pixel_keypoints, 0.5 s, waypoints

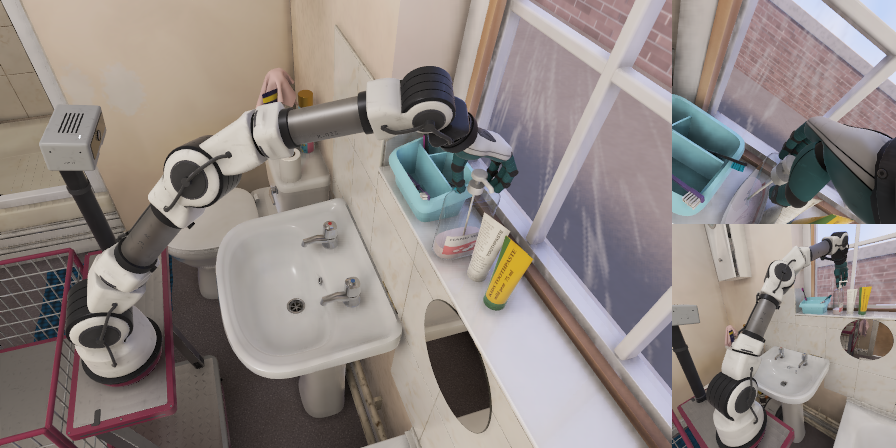R 250 -75 818, 9 67 74, 96 -27 13, 40, tips 15 20 124, 21 74 126, 4 74 126, -13 74 122. Camera 1858, 1 -70 -72

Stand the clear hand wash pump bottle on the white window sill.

R640313437616413448658391443t500490500i500510500m500510500r500510500
